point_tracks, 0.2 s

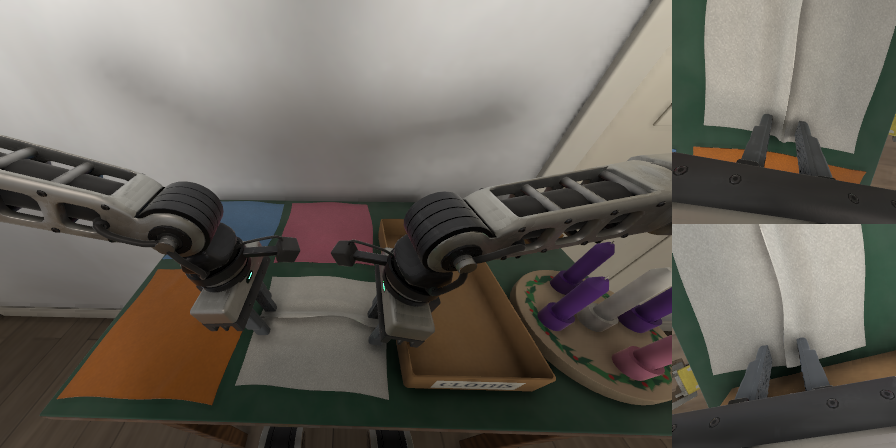R 63 159 353, -19 73 66, 7 -66 75, 30. L -115 150 363, 20 75 64, -8 66 -75, 28. Base. Head 0 41. Camera 1108, 0 -75 -66
0: (405.9, 281.8, 0.274)
1: (376.3, 340.9, 0.334)
2: (374.3, 309.0, 0.372)
10: (226.9, 270.4, 0.287)
11: (259.3, 330.7, 0.345)
12: (268.6, 302.0, 0.381)
base: (0.000, 0.000, 0.000)
head: (0.001, 0.721)

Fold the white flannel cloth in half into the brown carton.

0: (405.7, 282.2, 0.275)
1: (376.3, 341.2, 0.335)
2: (374.3, 309.3, 0.372)
10: (227.3, 271.3, 0.288)
11: (259.4, 331.7, 0.346)
12: (268.9, 302.1, 0.383)
head: (-0.002, 0.720)
